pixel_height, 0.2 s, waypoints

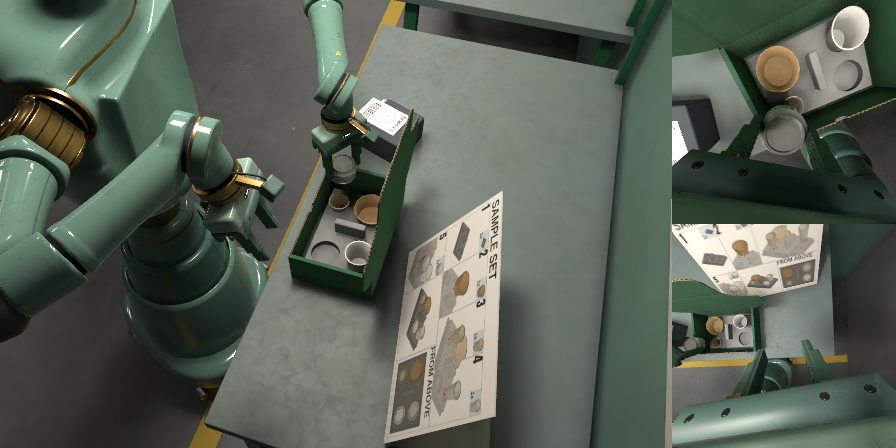R -119 758 490, 34 94 -5, -16 0 -99, 48. L -2 1014 839, 6 99 -9, -82 0 -57, 60. Base. Camera 1155, -1 83 56, 100 2 0

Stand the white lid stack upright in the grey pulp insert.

R264237396500500500500 L338187134498497499496 B500500500
